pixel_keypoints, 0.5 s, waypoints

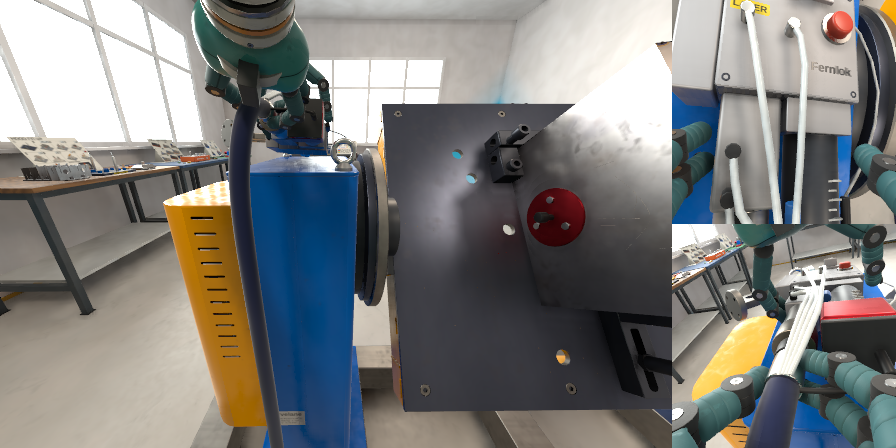R -96 -150 296, -25 -1 97, 96 9 25, 15, tips 0 -17 145, 12 18 146, -12 13 146. L -73 -195 428, 21 75 63, 97 -23 -5, 99, tips 0 58 145, 12 -58 147, -12 -57 147. Base. Head 0 20. Camera 1067, 0 -94 -34

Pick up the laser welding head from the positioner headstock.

R417215485418322496435328485t500522489i500481493m500482492 L439264524490363520434384518t500500500i500500500m500500500 B500500500
